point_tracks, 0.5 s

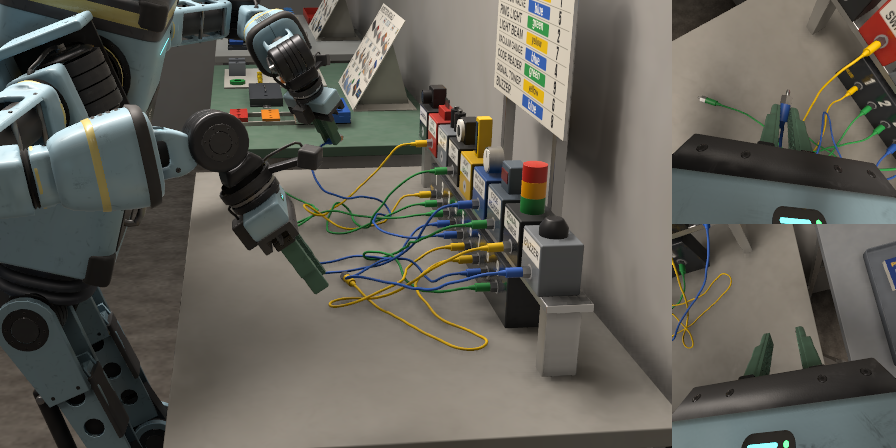R -25 63 1188, 55 77 32, 9 32 -94, 33. L -10 -177 1974, 36 66 66, 75 22 -63, 12. Base. Camera 649, 0 -94 -33
0: (257.5, 198.2, 1.149)
1: (312.6, 266.5, 1.213)
2: (315.8, 282.6, 1.163)
10: (307.9, 91.8, 1.895)
11: (336.2, 137.3, 1.964)
12: (324.3, 134.6, 1.984)
base: (0.000, 0.000, 0.000)

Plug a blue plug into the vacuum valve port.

0: (257.6, 198.4, 1.149)
1: (312.7, 266.7, 1.212)
2: (315.9, 282.7, 1.163)
10: (357.4, 97.4, 1.857)
11: (389.8, 149.0, 1.891)
12: (387.7, 146.4, 1.909)
